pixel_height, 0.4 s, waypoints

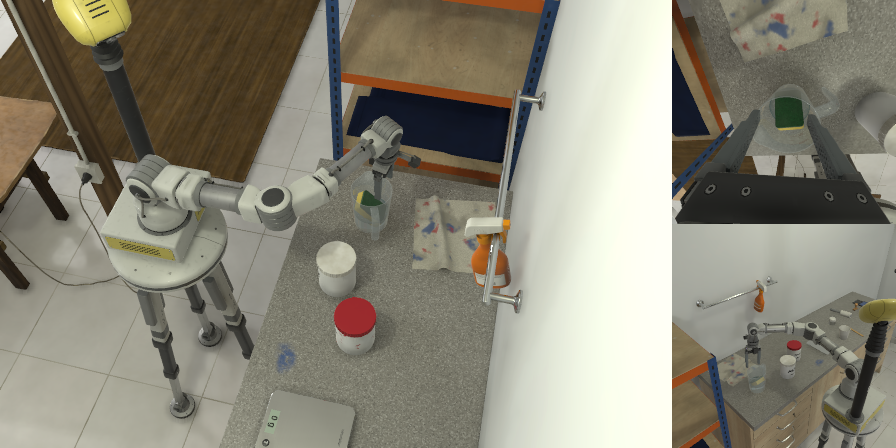R 89 1558 1247, 0 100 10, -44 9 -89, 68. Camera 1739, -2 81 58, 100 3 0

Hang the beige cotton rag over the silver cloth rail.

R403189181512552487500
